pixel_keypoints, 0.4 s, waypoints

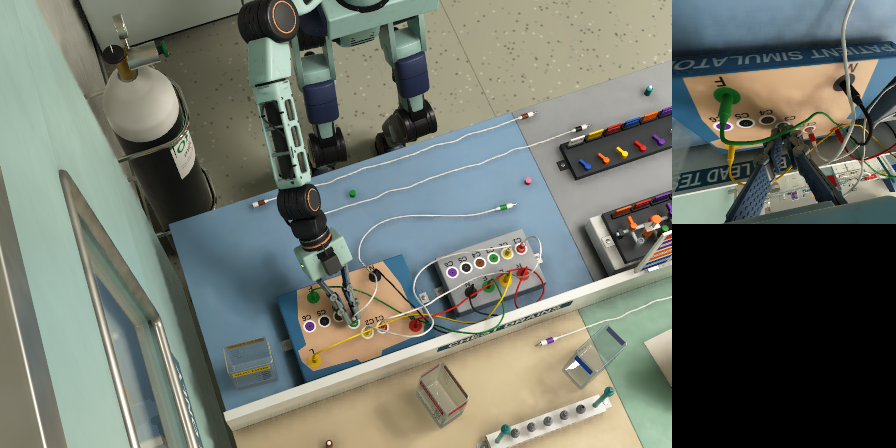R 28 184 2003, 36 81 46, 86 -48 18, 10. Base. Camera 2838, -2 -39 -92

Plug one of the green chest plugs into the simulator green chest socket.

R492560499503636498521620499 B500500500
